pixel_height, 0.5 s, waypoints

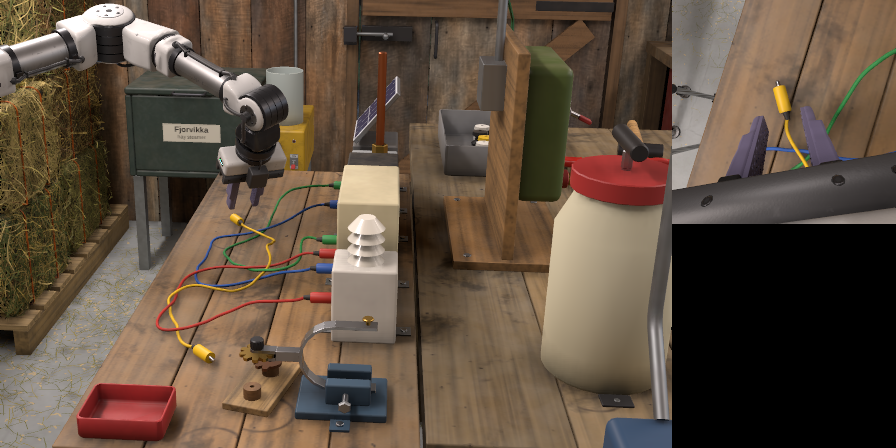R -162 546 1582, -21 87 45, 90 0 43, 34. Camera 605, 0 35 94, 100 -1 0

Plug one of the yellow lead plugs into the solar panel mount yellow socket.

R237218012500502500500
